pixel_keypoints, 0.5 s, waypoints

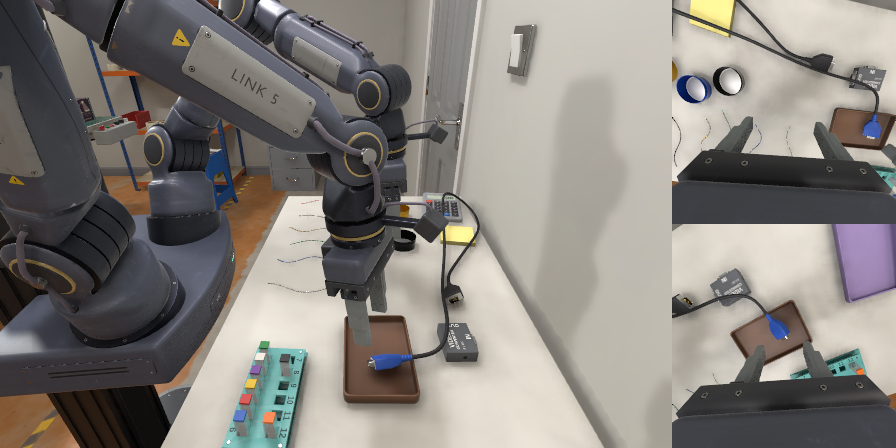R 45 123 459, 16 90 41, -41 44 -80, 54. L 99 -8 643, 12 88 46, 0 46 -89, 88. Base. Camera 426, -3 -88 -47

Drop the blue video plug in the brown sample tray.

R520494480540595483522649481 L549397500 B500500500
